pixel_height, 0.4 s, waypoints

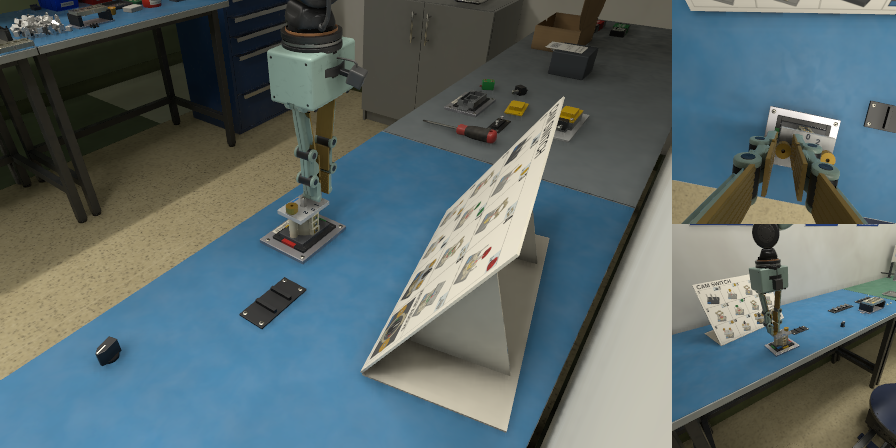R -36 450 734, 0 100 0, -55 0 -84, 20. Base. Camera 553, 0 59 81, 100 1 0

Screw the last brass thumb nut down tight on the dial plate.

R316183103500514500515 B500500500
